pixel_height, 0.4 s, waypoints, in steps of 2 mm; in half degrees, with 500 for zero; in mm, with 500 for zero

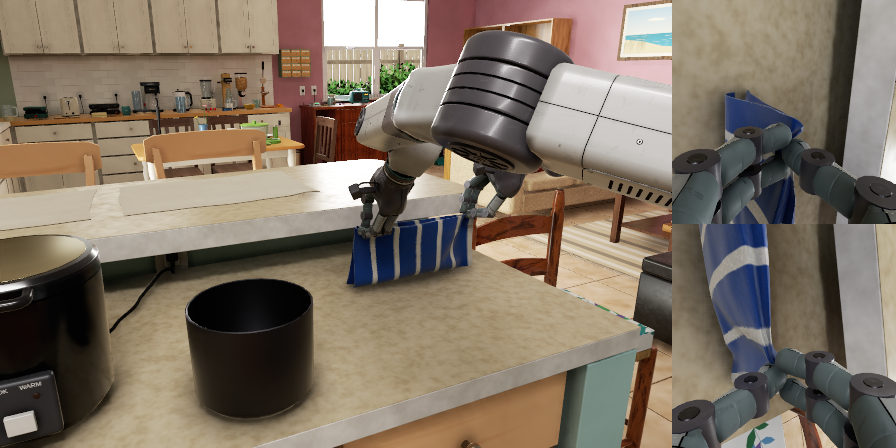R 281 292 1070, -45 76 48, -24 -62 75, 0, tips 0 -7 146, 12 3 145, -12 4 148. L 57 294 965, -31 78 55, -29 -63 72, 0, tips 0 7 146, 12 -4 147, -12 -4 146. Camera 1341, 0 29 96, 100 2 0

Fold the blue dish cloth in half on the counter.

R486242495497499502500t500515492i500493497m500487494 L381262495497500499501t500485493i500511495m500509496
